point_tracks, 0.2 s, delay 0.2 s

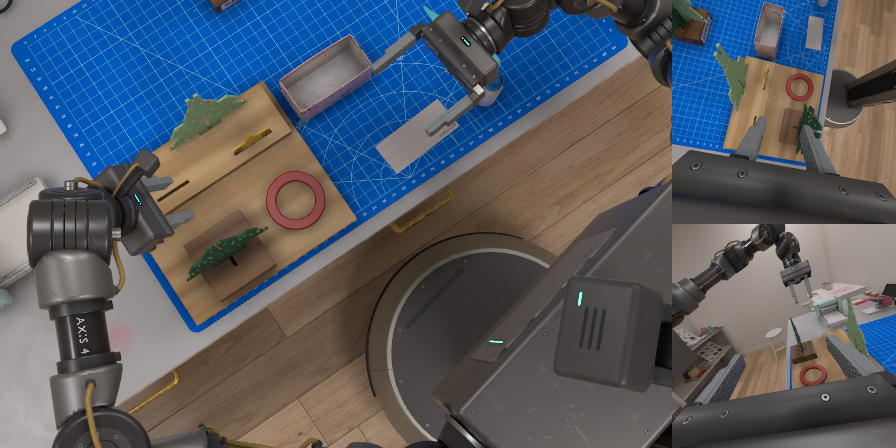R 99 -178 1180, -78 63 0, -61 -75 25, 110. L -225 -32 1169, 40 -14 91, 55 83 -11, 46. Base. Camera 1415, -1 -12 -99
0: (472.3, 41.5, 1.180)
1: (435.1, 129.1, 1.164)
2: (376.6, 62.4, 1.196)
10: (117.9, 210.7, 1.060)
11: (185.3, 219.3, 1.165)
12: (160.1, 180.1, 1.172)
base: (0.000, 0.000, 0.000)

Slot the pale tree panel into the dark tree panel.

0: (472.4, 41.6, 1.180)
1: (435.2, 129.2, 1.164)
2: (376.7, 62.6, 1.196)
10: (109.2, 128.5, 1.041)
11: (174.5, 147.6, 1.149)
12: (148.6, 108.5, 1.156)
